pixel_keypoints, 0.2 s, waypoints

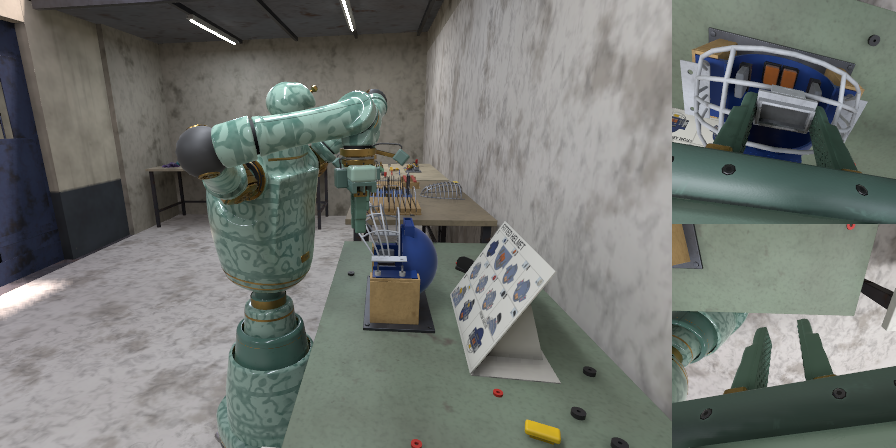R 45 1 763, 2 97 25, 15 25 -96, 27. L 93 -60 1172, 4 97 25, 11 -25 96, 50. Base. Camera 1327, -2 -97 -26

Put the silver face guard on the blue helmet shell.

R521410500 L527410500529466495529472504 B500500500
